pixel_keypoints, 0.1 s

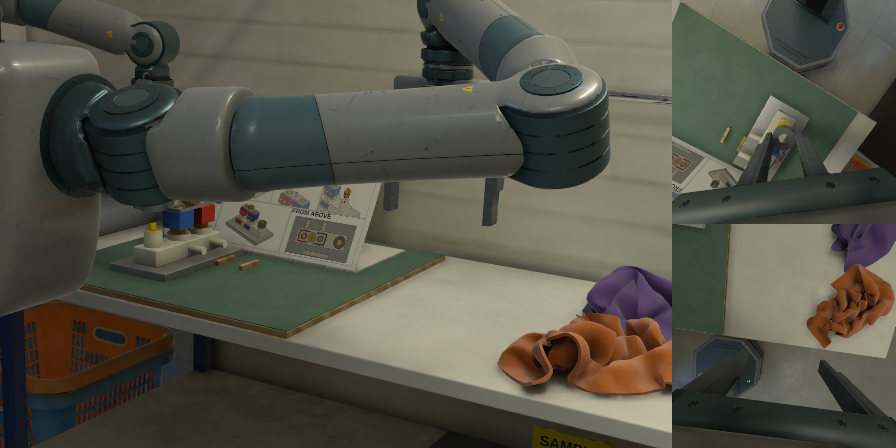R 133 -21 1327, -4 97 22, 86 15 -49, 128. L -306 -39 1720, -4 97 23, -99 -1 -15, 39. Base. Camera 495, 4 -97 -23

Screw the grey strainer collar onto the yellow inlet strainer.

R606335500551463500655486500 L317372499303478500332479497 B500500500
